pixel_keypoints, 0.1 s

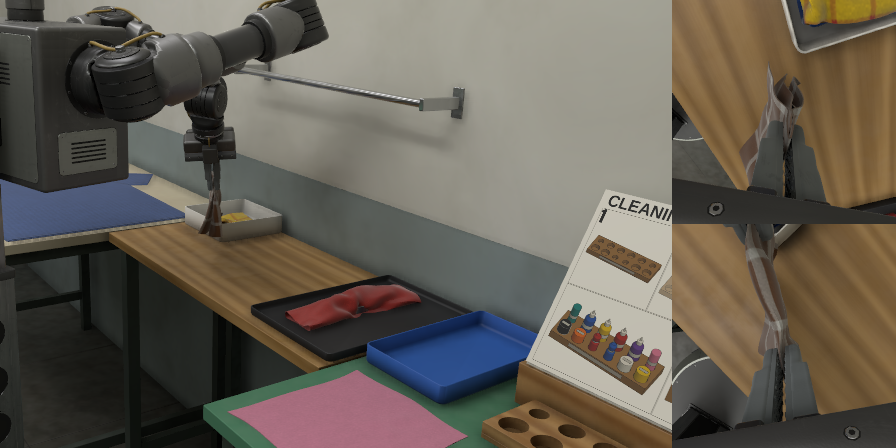R -277 -91 1771, -1 83 56, 99 -7 12, 5. L -293 -109 1879, 5 98 18, 99 -8 12, 4. Base. Camera 598, 5 -96 -27

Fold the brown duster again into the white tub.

R373368499371439499385438500 L374356499382430499375431500 B500500523
